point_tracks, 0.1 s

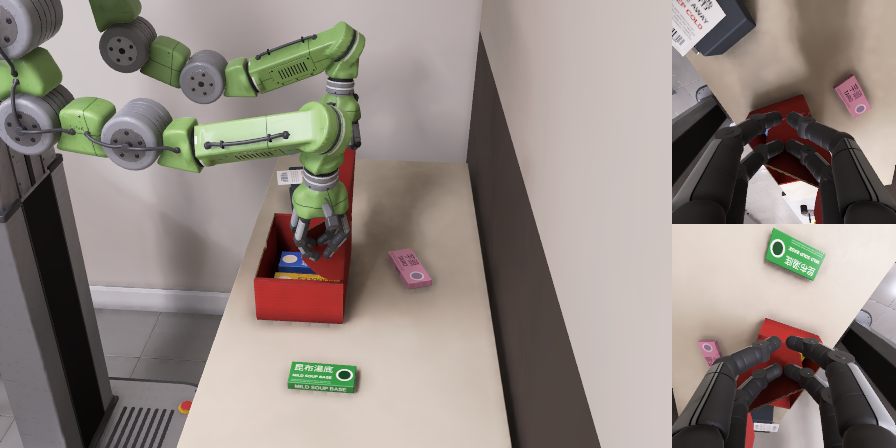R -32 41 1309, -4 76 65, -96 16 -24, 4, tips 18 -10 146, 18 10 146, -18 7 146, -18 -10 146. L -2 -143 1613, -7 92 38, 90 22 -39, 4, tips 18 10 146, 18 -10 147, -18 -7 145, -18 10 147. Base. Camera 929, 0 -86 -52
0: (319.3, 193.6, 1.230)
1: (324.0, 244.5, 1.311)
2: (311.0, 246.7, 1.306)
3: (0.018, -0.010, 0.146)
4: (0.018, 0.010, 0.146)
5: (-0.018, 0.007, 0.146)
6: (-0.018, -0.010, 0.146)
10: (337.9, 105.5, 1.568)
11: (338.9, 159.6, 1.609)
12: (329.4, 157.6, 1.618)
13: (0.018, 0.010, 0.146)
14: (0.018, -0.010, 0.147)
15: (-0.018, -0.007, 0.145)
16: (-0.018, 0.010, 0.147)
base: (0.000, 0.000, 0.000)

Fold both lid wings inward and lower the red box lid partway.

0: (313.6, 191.9, 1.231)
1: (318.9, 239.4, 1.319)
2: (305.7, 240.8, 1.315)
3: (0.018, -0.010, 0.147)
5: (-0.018, 0.006, 0.145)
6: (-0.018, -0.011, 0.146)
10: (333.8, 105.0, 1.566)
11: (334.4, 160.1, 1.598)
12: (324.2, 158.5, 1.606)
13: (0.018, 0.010, 0.147)
